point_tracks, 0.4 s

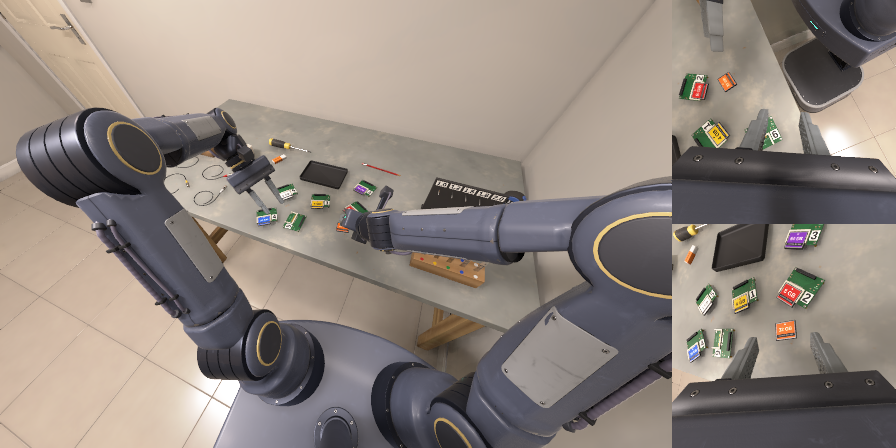R 52 -4 660, -20 -7 98, 92 34 22, 64. L -175 -54 622, 48 77 43, -74 61 -28, 38. Camera 620, 0 -59 -80
0: (366.7, 224.7, 0.543)
1: (339.7, 216.6, 0.651)
2: (365.3, 226.4, 0.669)
10: (244.0, 165.7, 0.571)
11: (263.4, 209.8, 0.614)
12: (280.4, 197.5, 0.631)

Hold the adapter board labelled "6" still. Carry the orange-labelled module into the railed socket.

0: (357.1, 223.6, 0.558)
1: (336.4, 218.2, 0.672)
2: (361.0, 226.0, 0.681)
10: (262.8, 162.7, 0.604)
11: (273.1, 206.1, 0.646)
12: (288.9, 199.6, 0.653)
